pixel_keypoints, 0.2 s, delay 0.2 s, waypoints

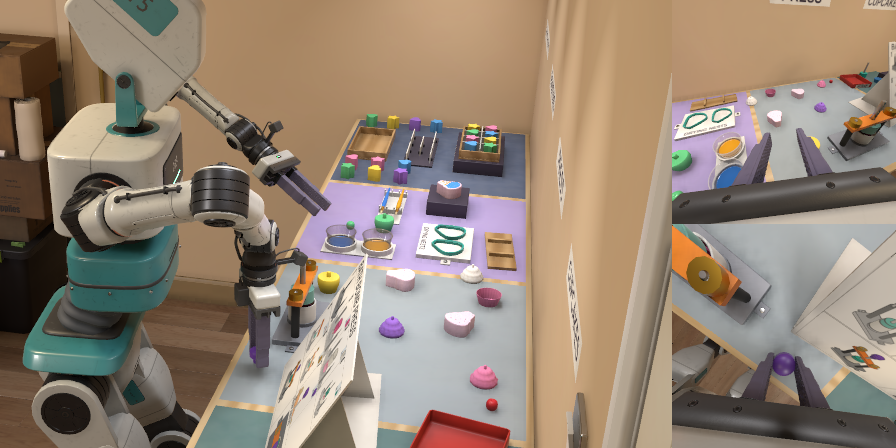R -151 256 1863, -4 91 41, 34 40 -85, 36. L -39 -41 2226, 72 67 -19, -44 23 -87, 46. Base. Camera 1049, 4 -91 -42

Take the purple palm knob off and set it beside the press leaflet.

R423617501420688499426706504 L448428477474493482488481482 B500500500
